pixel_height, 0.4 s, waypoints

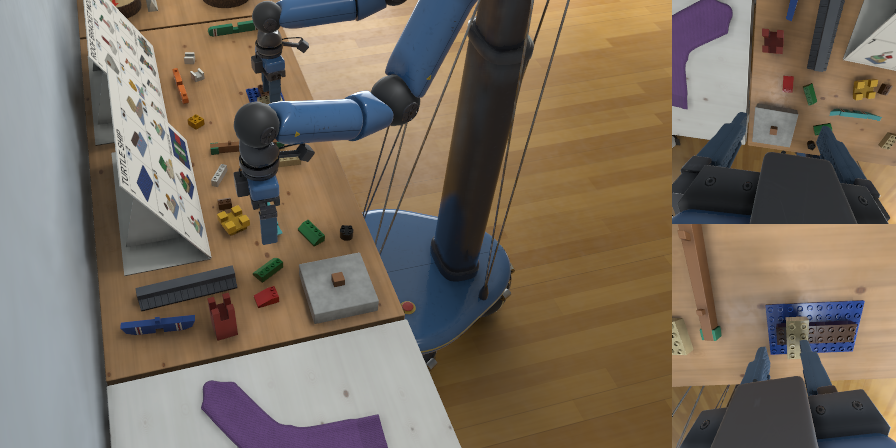R -149 1176 1586, 0 100 0, -41 0 91, 41. L -117 996 952, 0 100 0, -26 0 96, 94. Base. Camera 1258, 1 73 69, 100 -2 0

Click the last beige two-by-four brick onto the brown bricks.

R275105086500447500533 L263217262 B500500500
